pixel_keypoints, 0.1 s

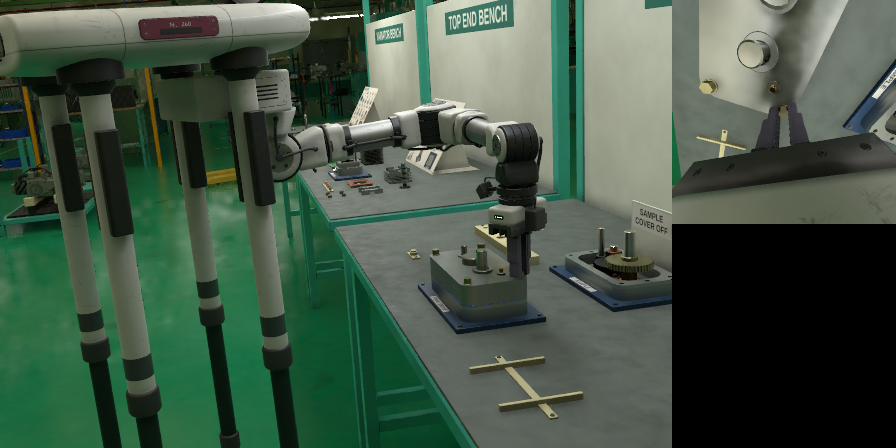R 325 80 1240, 9 97 23, 73 -22 64, 13. Base. Camera 1309, -9 -97 -23

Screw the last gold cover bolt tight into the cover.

R679467500673571496688560504 B500500500
